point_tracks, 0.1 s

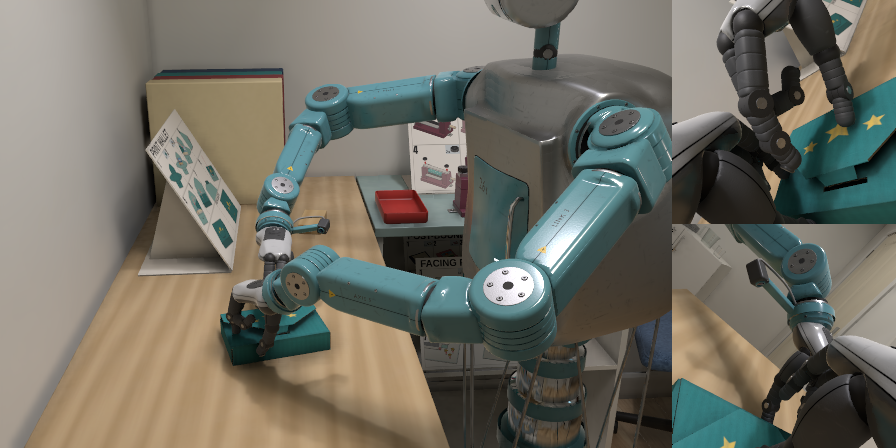R -96 136 1156, -1 99 -10, -3 -10 -99, 33, tips 15 14 125, 15 80 125, 7 44 74. L -139 180 1130, -21 84 50, 73 48 -50, 28, tips 15 -17 125, 15 -76 125, 6 -43 74. Base. Camera 590, 0 -94 -34
0: (278.0, 232.8, 1.168)
1: (278.3, 305.7, 1.182)
2: (274.6, 306.2, 1.129)
3: (0.015, 0.014, 0.125)
4: (0.015, 0.080, 0.125)
5: (0.007, 0.044, 0.074)
10: (259.9, 275.6, 1.070)
11: (258.2, 344.4, 1.118)
12: (238.2, 327.7, 1.142)
13: (0.015, -0.017, 0.125)
14: (0.015, -0.076, 0.125)
15: (0.006, -0.043, 0.074)
base: (0.000, 0.000, 0.000)

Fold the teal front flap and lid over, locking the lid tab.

0: (277.4, 233.6, 1.169)
1: (277.6, 306.5, 1.184)
2: (273.9, 306.9, 1.130)
3: (0.015, 0.013, 0.125)
4: (0.015, 0.081, 0.125)
10: (259.6, 276.6, 1.071)
11: (257.9, 345.2, 1.119)
12: (238.6, 329.2, 1.142)
13: (0.016, -0.017, 0.125)
14: (0.016, -0.075, 0.125)
15: (0.006, -0.044, 0.074)
